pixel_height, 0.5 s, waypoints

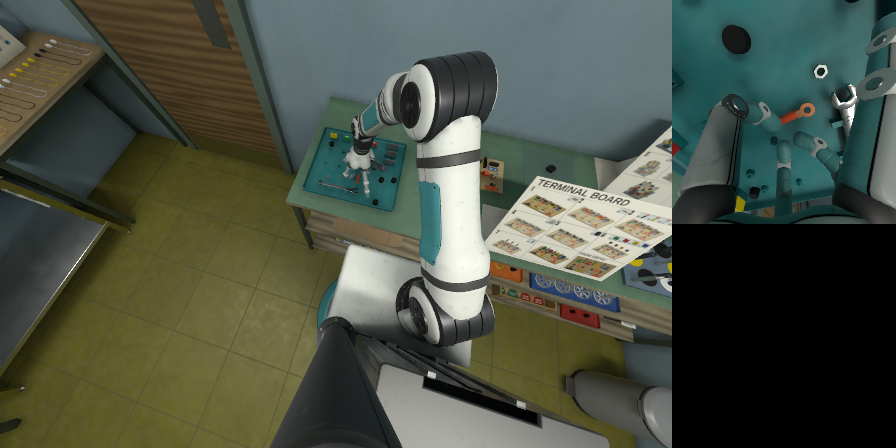R 91 789 532, 0 100 1, -100 0 3, 22, tips 0 -19 132, 113 -37 129, 11 16 133, -11 16 132, -108 -35 133. Base. Camera 818, 0 93 36, 100 0 0

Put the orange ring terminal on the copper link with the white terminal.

R356177005499501500501t500500501i499500500m500500500r500500500l496499496 B500500500
